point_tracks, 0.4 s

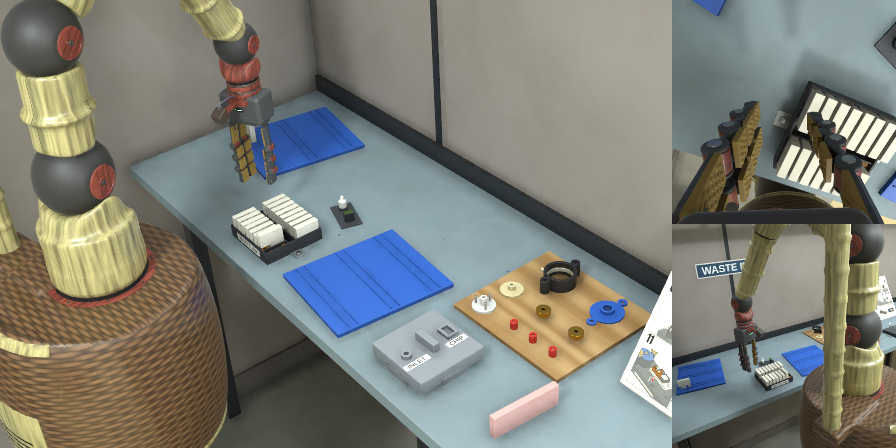R -153 -105 2053, 11 82 56, 86 21 -47, 44. Base. Camera 1171, -9 -82 -57
0: (248.4, 116.8, 1.986)
1: (244.6, 167.1, 2.068)
2: (271.3, 173.0, 2.038)
base: (0.000, 0.000, 0.000)

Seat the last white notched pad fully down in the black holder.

0: (242.5, 88.8, 2.083)
1: (236.2, 140.4, 2.157)
2: (266.3, 139.8, 2.146)
